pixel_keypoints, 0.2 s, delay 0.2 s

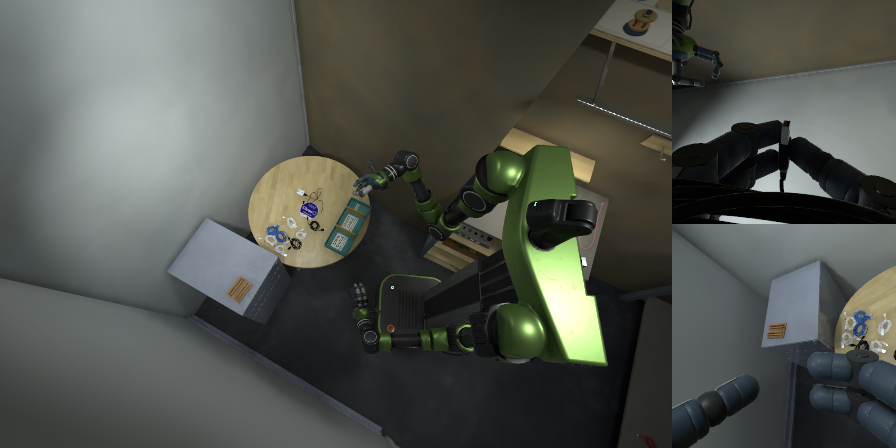R 73 -133 1325, -82 32 48, 24 -57 79, 30, tips 0 -24 129, 12 23 131, -12 23 131. L 94 272 1434, -12 -97 22, -27 24 93, 1, tips 0 11 144, 12 -7 146, -12 -8 146. Base. Camera 1984, 1 -36 -93

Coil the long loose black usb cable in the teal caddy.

R543432500516455497518444504t500500501i500500500m500499499 L535627465516594469517592478t500486493i500511495m500512494 B500500500
